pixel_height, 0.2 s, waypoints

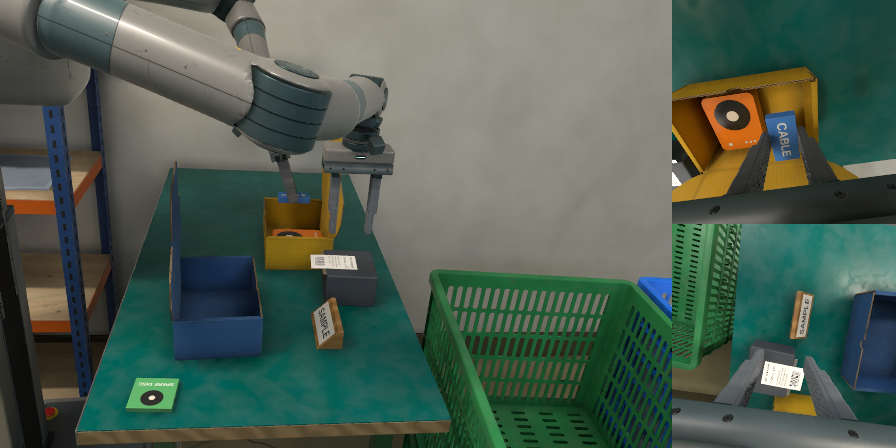R 72 489 1029, 0 100 0, -99 0 -14, 60. L -61 573 1371, 30 95 4, -13 0 99, 39. Base. Camera 695, 4 43 90, 100 -9 0

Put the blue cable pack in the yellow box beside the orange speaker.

R350225206 L290204090500500500497 B500500500
